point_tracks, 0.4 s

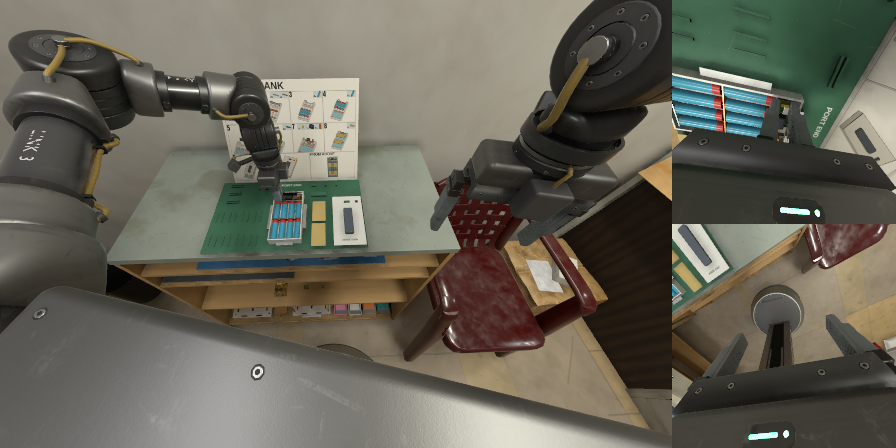R 203 6 314, 0 58 81, 98 17 -12, 110. L -177 -89 686, 0 58 81, -4 -81 58, 14. Base. Camera 1430, 0 -58 -81
0: (545.9, 156.7, 0.216)
1: (432.4, 219.2, 0.322)
2: (530.5, 235.3, 0.306)
10: (267.6, 162.8, 0.589)
11: (277.8, 190.1, 0.696)
12: (276.6, 198.2, 0.677)
base: (0.000, 0.000, 0.000)

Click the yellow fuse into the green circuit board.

0: (544.9, 156.1, 0.217)
1: (432.1, 218.7, 0.323)
2: (529.9, 234.7, 0.307)
10: (267.4, 161.5, 0.587)
11: (277.7, 189.0, 0.694)
12: (276.4, 197.2, 0.675)
